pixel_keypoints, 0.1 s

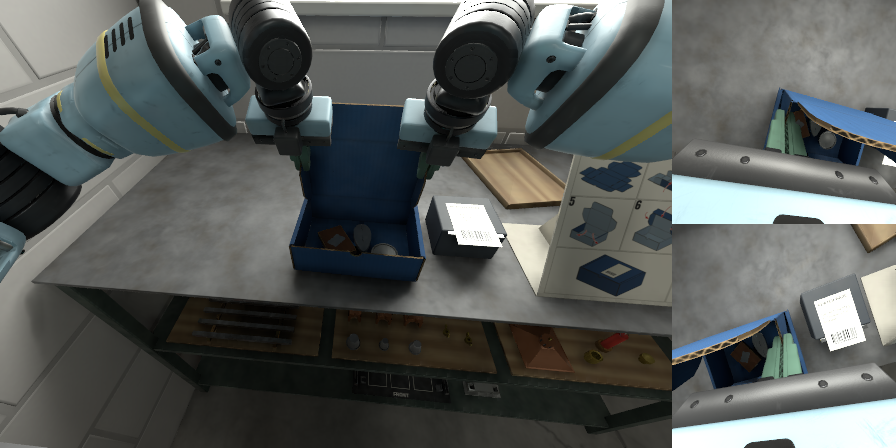R 149 -89 432, 7 37 93, 98 16 -14, 2. L -58 -108 456, 4 38 93, 100 5 -6, 2. Base. Head 6 44. Camera 427, 0 -71 -70

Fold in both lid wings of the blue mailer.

R611402464582444489593447490 L445385460468430487459431487 B500500500
